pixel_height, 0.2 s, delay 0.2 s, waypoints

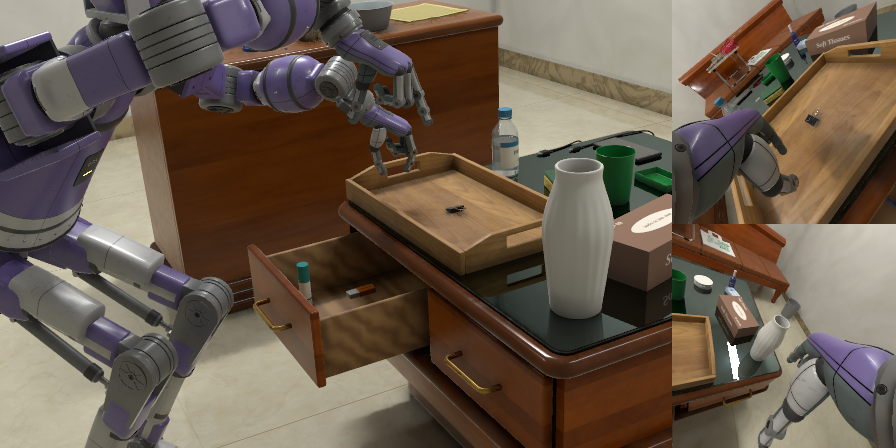R 51 375 1282, 0 100 0, 93 0 -36, 72, tips 15 -12 123, 16 105 124, 6 44 75, -10 40 66. L 71 606 1703, 0 100 0, -99 0 -10, 20, tips 16 -22 124, 16 -71 125, 6 -44 74, -10 -40 66. Camera 880, -3 39 92, 100 8 0

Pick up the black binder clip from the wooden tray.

R389116505500500500499t500500500i500500500m500499500r500500500 L435179254501471498506t499504501i499495500m500501500r500500500
